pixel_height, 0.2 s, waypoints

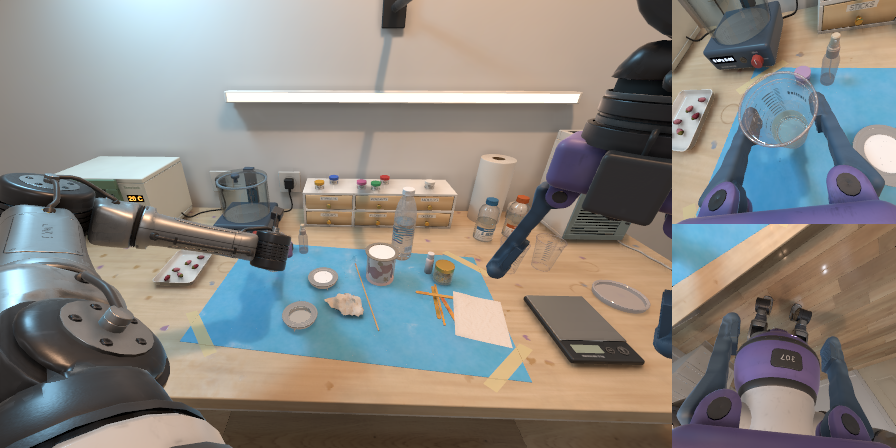R 195 167 185, 0 100 0, 69 0 -73, 100. L -164 428 644, -19 53 83, 97 -1 23, 61. Camera 520, 0 48 88, 100 0 0

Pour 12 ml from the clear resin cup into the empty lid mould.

R573293353 L277253098489498492497
